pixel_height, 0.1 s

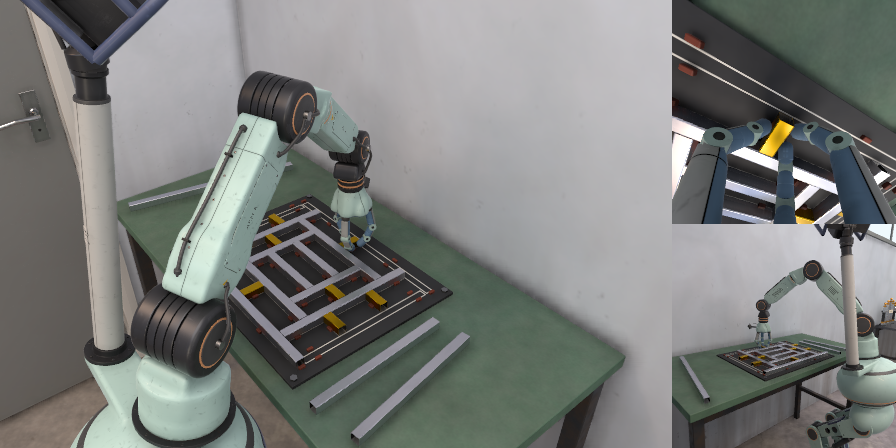R 15 823 1147, 2 100 -2, 61 -2 -79, 23, tips 0 -25 147, 13 10 147, -13 10 147. Base. Camera 844, -2 56 83, 100 3 0

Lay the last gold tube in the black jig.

R352240021500500500506t500496499i503501500m497501500 B500500500
